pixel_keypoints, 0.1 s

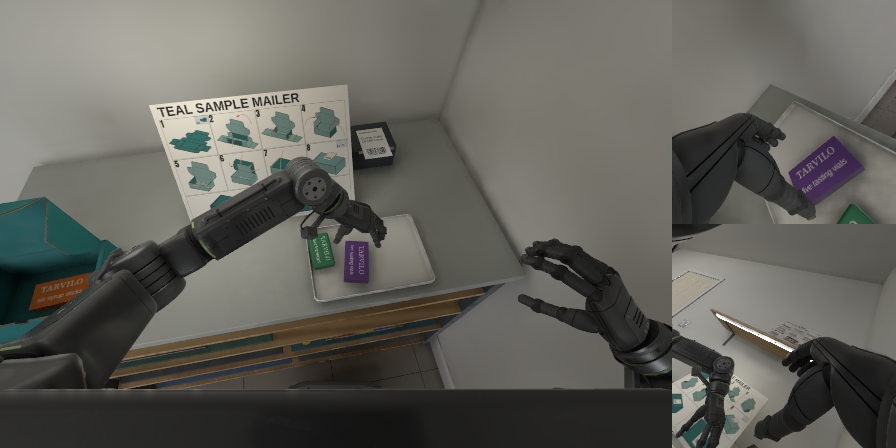R 252 74 384, -67 -28 69, -28 -77 -58, 71, tips 12 -3 104, 18 80 105, 3 81 105, -11 81 102, -23 81 89. L 47 37 640, 0 55 84, -100 -4 3, 78, tips 13 6 105, 18 -85 106, 3 -84 105, -10 -85 102, -24 -84 88. Base. Head 0 57. Camera 647, 0 -54 -84

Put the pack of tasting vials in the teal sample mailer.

Rt500500500m500500500r500500500l500501499 L525487518500531515542535514t500498500i500502500m500500500r500503500l500501501 B500500500
